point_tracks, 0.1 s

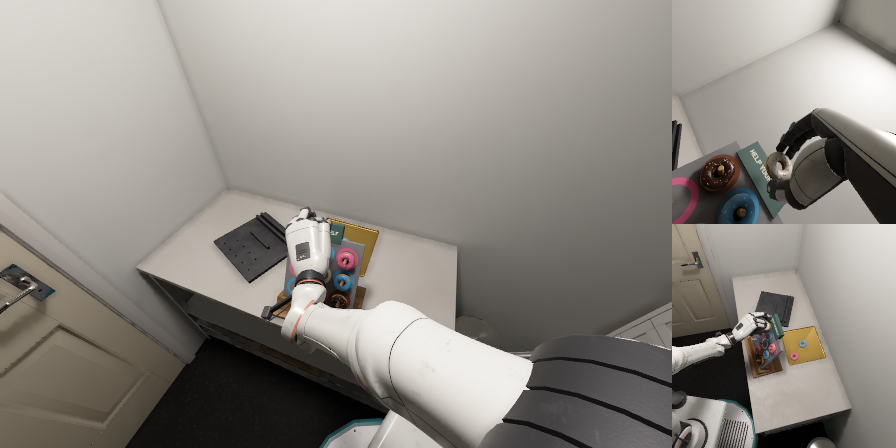R -63 29 705, 19 -14 97, -30 -95 -8, 49, tips 21 30 177, 34 101 178, 9 99 178, -14 58 89, -30 56 80. Base. Head 42 45. Camera 848, 0 -71 -70
0: (299.2, 242.2, 0.589)
1: (316.9, 244.4, 0.708)
2: (309.5, 221.9, 0.703)
3: (0.021, 0.030, 0.177)
4: (0.034, 0.101, 0.178)
5: (0.009, 0.099, 0.178)
6: (-0.014, 0.058, 0.089)
7: (-0.030, 0.056, 0.080)
base: (0.000, 0.000, 0.000)
head: (0.738, 0.777)

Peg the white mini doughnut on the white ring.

0: (296.1, 265.2, 0.593)
1: (315.9, 262.5, 0.711)
2: (307.2, 241.8, 0.707)
3: (0.021, 0.032, 0.177)
5: (0.009, 0.099, 0.177)
